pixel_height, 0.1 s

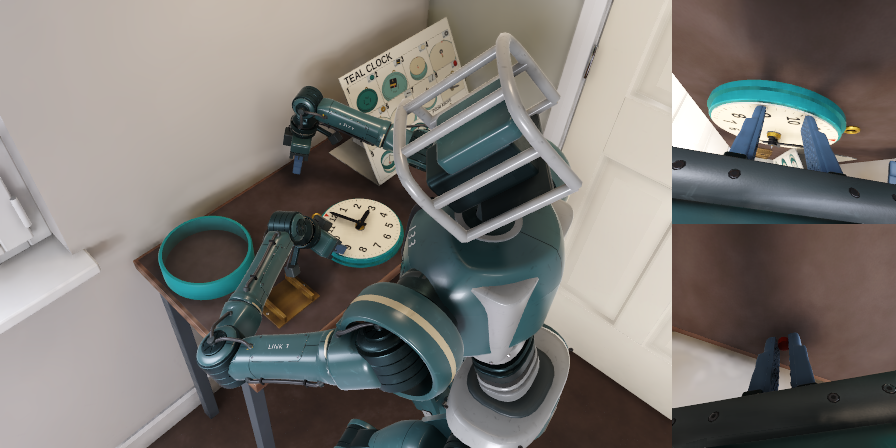R -111 1060 1183, -17 98 1, -7 0 -100, 12. L -16 1056 913, 44 78 45, -73 1 69, 40. Base. Camera 1093, -1 74 68, 100 1 0

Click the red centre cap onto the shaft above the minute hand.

R303165056500490500488 L332244033499500500501 B500500500
